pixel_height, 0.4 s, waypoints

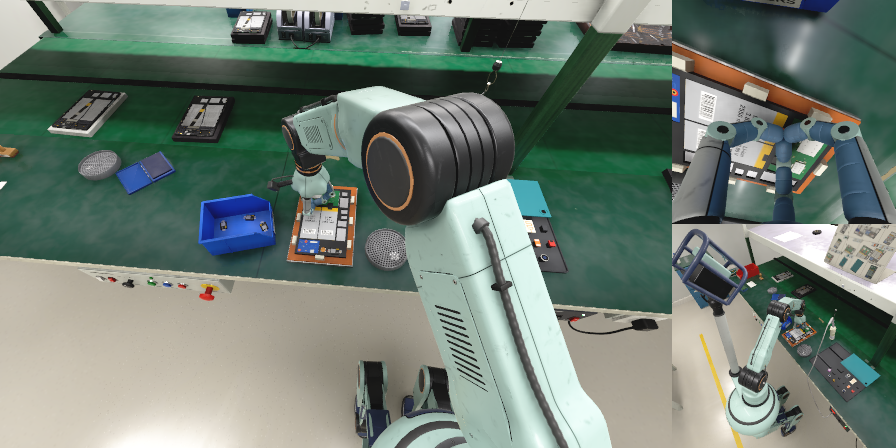R -62 615 446, 0 100 1, 21 -1 98, 2, tips 0 -9 132, 8 4 131, -8 4 131. Base. Head 5 58. Camera 636, 0 85 53, 100 0 0

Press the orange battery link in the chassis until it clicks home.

R313208005500500500498t500503499i497498498m504498498 B500500500
